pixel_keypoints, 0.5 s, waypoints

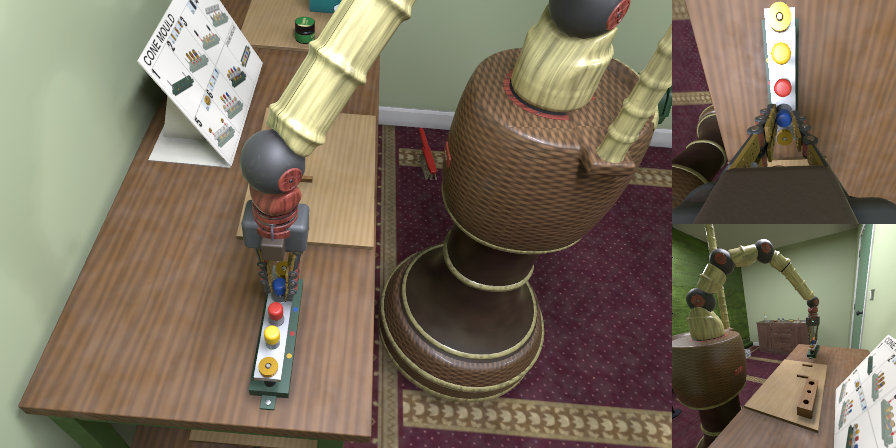R -95 99 861, -5 64 77, -100 -8 0, 23. Base. Camera 835, 5 -64 -77

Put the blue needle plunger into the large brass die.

R441521501460589501427585501 B500500500
